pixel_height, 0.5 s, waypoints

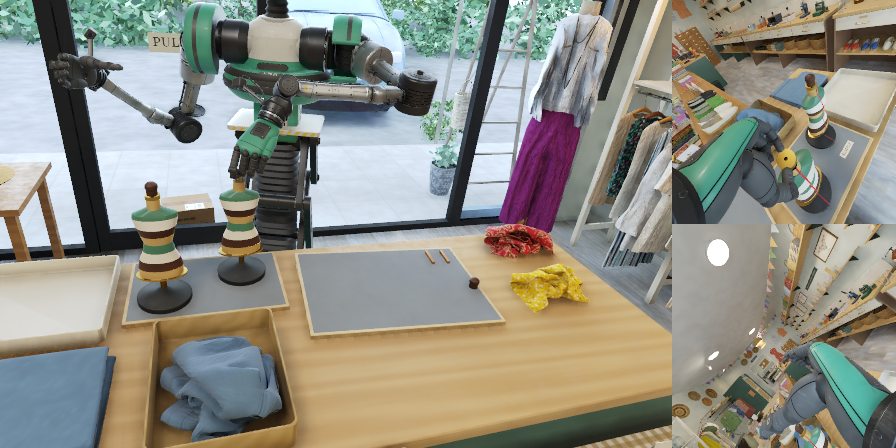R -529 221 1078, 79 -17 -58, -61 -22 -76, 96, tips 15 -12 123, 21 106 124, 4 106 125, -13 107 122, -28 104 102. L -188 422 970, -27 96 7, 25 0 97, 14, tips 17 -24 107, 18 -63 108, 6 -44 66, -10 -42 59, -21 -41 53. Base. Camera 697, 3 48 88, 100 -7 0

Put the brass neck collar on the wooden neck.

R091063477500500500500 L239181262500500500498t500499500i501503499m500500500r500500500l500499499 B500500500
